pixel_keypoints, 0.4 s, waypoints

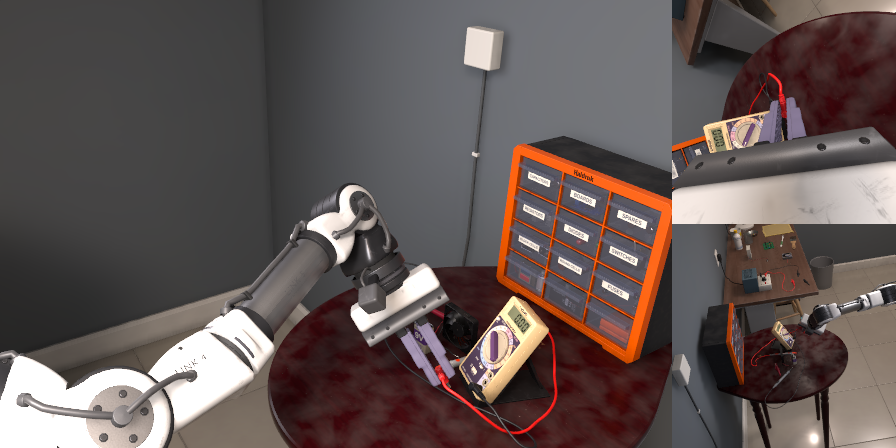R 127 180 778, 52 85 3, -85 52 5, 9. Camera 1320, 1 -90 -44

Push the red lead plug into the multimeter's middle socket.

R542601502611704503598721496
